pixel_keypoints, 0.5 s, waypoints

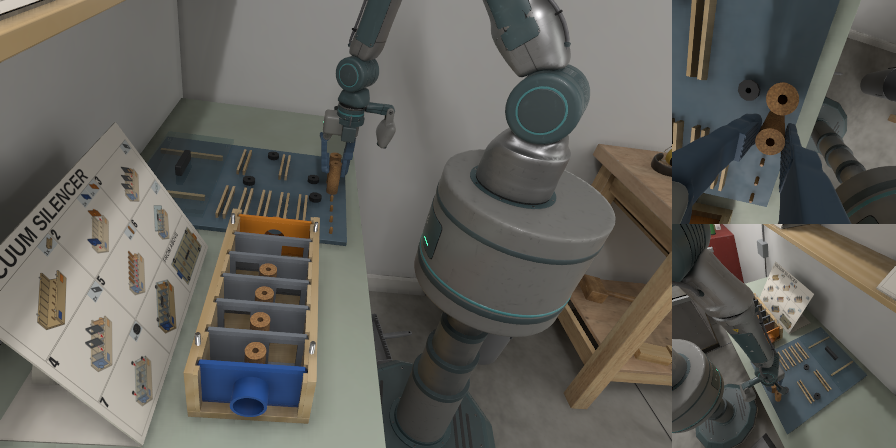R 13 -137 1124, -14 80 58, 99 12 8, 29. Base. Camera 621, 14 -80 -58

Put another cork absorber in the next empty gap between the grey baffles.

R513332481501400483509401481 B500500500
